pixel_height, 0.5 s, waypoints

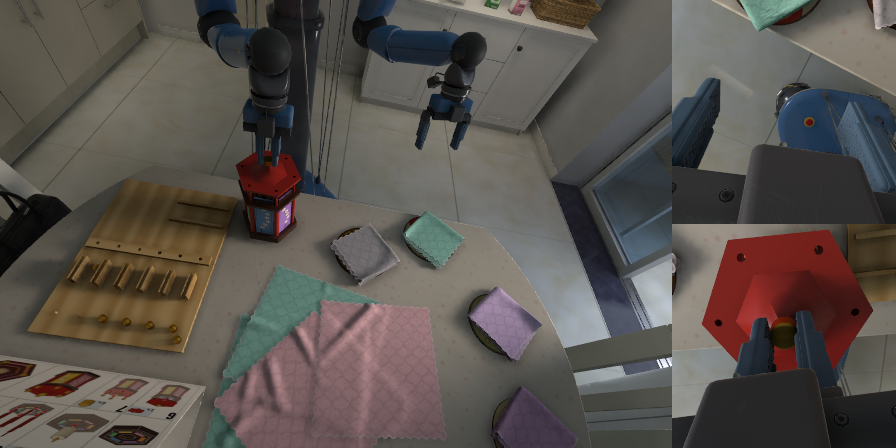R -74 520 535, -1 99 -17, -100 0 3, 20. L 356 525 667, 4 97 -26, -99 0 -16, 94. Base. Camera 768, 13 81 58, 99 -15 0

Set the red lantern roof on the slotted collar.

R268160239500500500480 L436143243 B500500500
